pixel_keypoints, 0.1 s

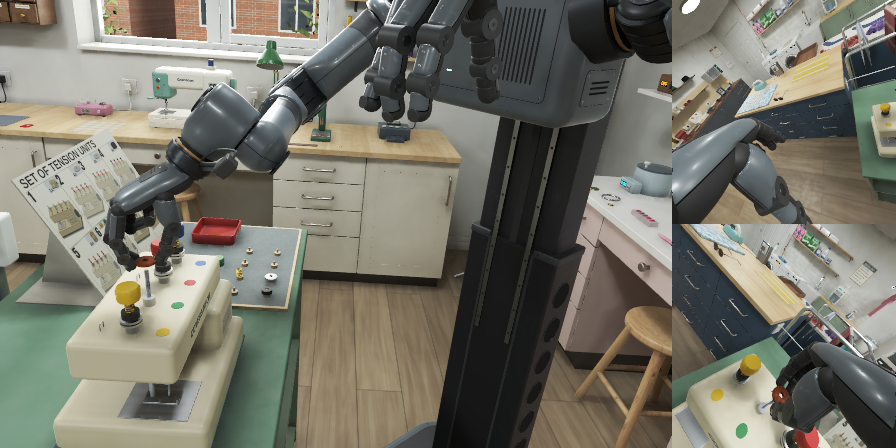R -262 46 702, -9 92 38, -95 3 -30, 20, tips 17 28 123, 25 66 125, 6 63 124, -13 42 58. L 79 -100 385, -6 92 40, 78 -20 59, 96, tips 17 13 122, 29 -106 123, 6 -107 125, -18 -107 121. Camera 597, 6 -92 -40

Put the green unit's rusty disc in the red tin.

R309388511322512507304513515t501507499i500497499m500496499r500500500 L629090500649295500548307500
